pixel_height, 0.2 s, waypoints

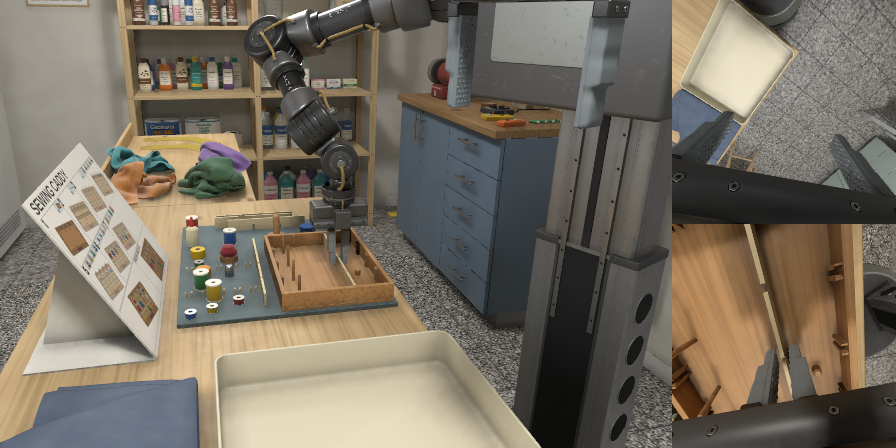R 9 463 1093, 0 100 0, 97 0 23, 13. L 144 59 457, 0 100 0, 60 0 -80, 110. Base. Camera 505, 0 34 94, 100 -1 0

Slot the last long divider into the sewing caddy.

R335245067 L517100446 B500500500
